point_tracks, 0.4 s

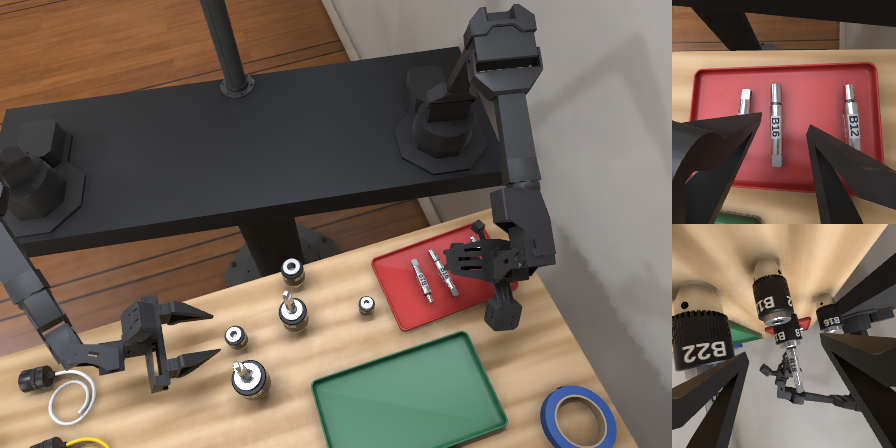R -214 186 787, 86 -4 51, -33 -81 49, 60. L 230 63 850, -23 8 97, 97 -2 24, 38. Camera 865, -4 -49 -87
0: (132.7, 345.1, 0.726)
1: (213.9, 354.9, 0.767)
2: (204.7, 311.3, 0.806)
10: (498.2, 256.6, 0.733)
11: (474.8, 257.0, 0.856)
12: (446.0, 258.1, 0.843)

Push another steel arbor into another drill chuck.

0: (125.0, 352.8, 0.726)
1: (206.8, 360.6, 0.769)
2: (197.0, 317.0, 0.807)
10: (529.1, 248.6, 0.752)
11: (505.0, 241.9, 0.875)
12: (478.4, 253.2, 0.865)
